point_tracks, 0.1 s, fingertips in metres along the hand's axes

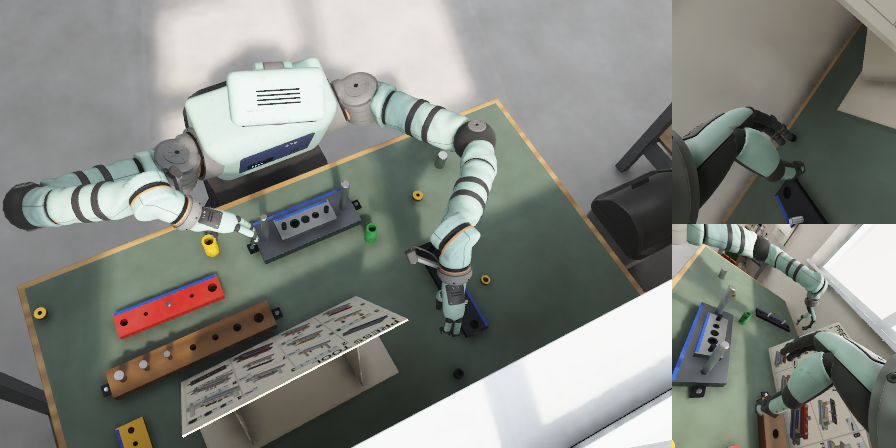R -204 23 1128, 12 42 90, 98 10 -18, 69, tips 12 -2 104, 20 80 106, 6 81 105. L 219 191 1162, -5 45 89, -21 -88 43, 34, tips 13 -16 104, 20 -63 105, 5 -63 105. Base. Camera 1229, 4 -45 -89
0: (213.9, 208.2, 1.020)
1: (211.7, 232.3, 1.136)
2: (254.2, 237.1, 1.120)
3 thumb: (0.012, -0.002, 0.104)
4 index: (0.020, 0.080, 0.106)
5 middle: (0.006, 0.081, 0.105)
10: (455.8, 296.8, 1.055)
11: (438.1, 303.7, 1.174)
12: (445.7, 328.9, 1.150)
13 thumb: (0.013, -0.016, 0.104)
14 index: (0.020, -0.063, 0.105)
15 middle: (0.005, -0.063, 0.105)
base: (0.000, 0.000, 0.000)

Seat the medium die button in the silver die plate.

0: (214.0, 208.6, 1.020)
1: (211.8, 232.5, 1.136)
2: (254.3, 237.3, 1.120)
4 index: (0.020, 0.081, 0.106)
10: (468.8, 326.0, 1.054)
11: (449.0, 331.1, 1.172)
12: (459.6, 355.8, 1.149)
14 index: (0.020, -0.062, 0.105)
